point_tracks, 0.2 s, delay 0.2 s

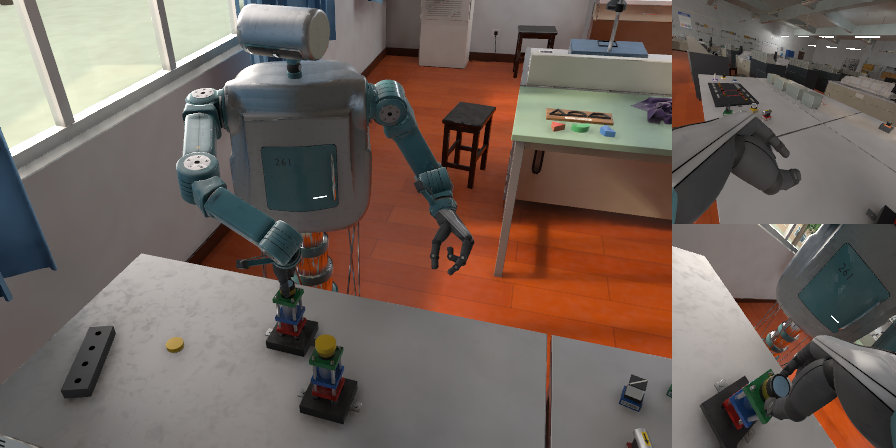R -114 141 1241, 4 83 56, 2 -56 83, 20, tips 15 22 124, 15 70 126, 6 43 74. L 244 96 1204, -42 89 -20, -83 -29 49, 11, tips 15 -28 124, 15 -66 125, 6 -44 74. Base. Camera 1770, -4 -83 -55
0: (281.4, 241.8, 1.175)
1: (285.5, 289.1, 1.225)
2: (287.1, 278.1, 1.258)
3: (0.015, 0.022, 0.124)
4: (0.015, 0.070, 0.126)
5: (0.006, 0.043, 0.074)
10: (462.6, 218.8, 1.228)
11: (436.3, 263.4, 1.212)
12: (449.2, 267.9, 1.197)
13: (0.015, -0.028, 0.124)
14: (0.015, -0.066, 0.125)
15: (0.006, -0.044, 0.074)
base: (0.000, 0.000, 0.000)

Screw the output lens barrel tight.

0: (281.5, 241.9, 1.175)
1: (285.8, 287.0, 1.232)
2: (286.8, 280.5, 1.251)
3: (0.017, 0.040, 0.121)
4: (0.018, 0.049, 0.120)
5: (0.006, 0.043, 0.071)
10: (462.5, 218.8, 1.228)
11: (436.2, 263.4, 1.212)
12: (449.2, 267.9, 1.197)
15: (0.007, -0.044, 0.074)
